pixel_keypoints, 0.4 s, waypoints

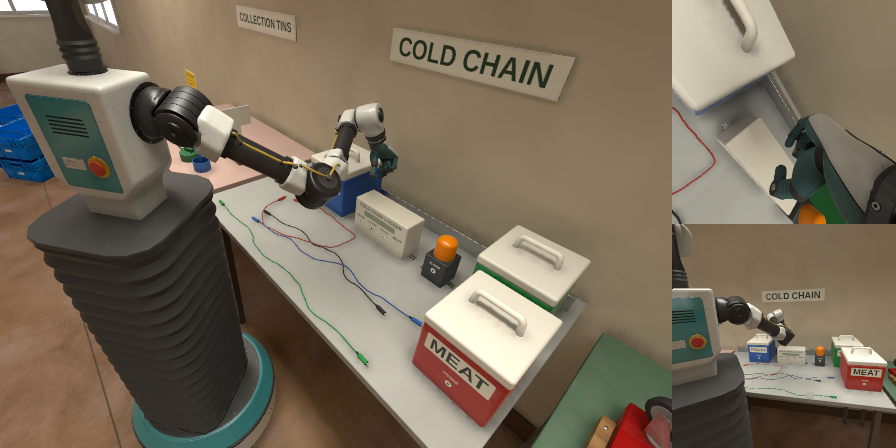R 147 -152 1140, -3 97 22, 59 -16 79, 18, tips 17 23 106, 17 68 108, 6 44 74, -10 40 66, -21 39 60. Base. Camera 771, 4 -80 -60

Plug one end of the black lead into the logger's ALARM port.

R537392495539445479540445476t500503500i500497499m500500500r500500500l500500500 B500500500
